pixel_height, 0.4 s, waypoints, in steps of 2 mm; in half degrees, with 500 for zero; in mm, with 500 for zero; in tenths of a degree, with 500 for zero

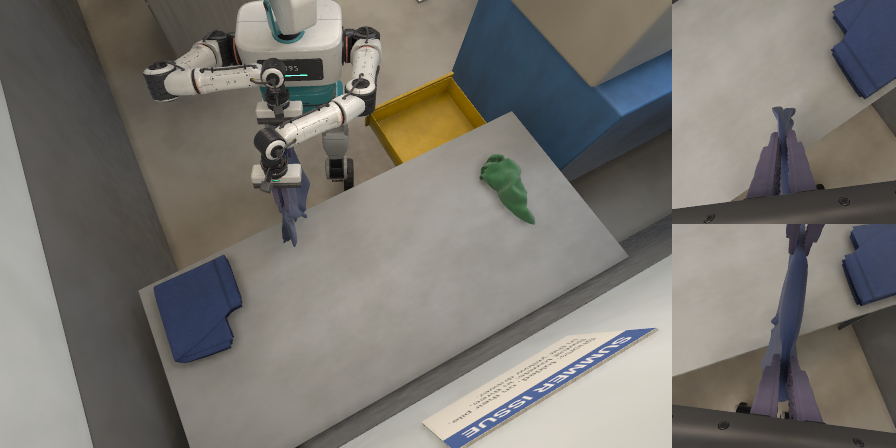R -181 1032 605, 1 93 -37, -100 0 -1, 11. L -178 1034 418, 0 97 -25, -100 0 -1, 9. Base. Camera 2154, -2 94 33, 100 2 0

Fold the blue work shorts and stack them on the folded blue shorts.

R287151562500499500495 L286207560500499500497 B500500490
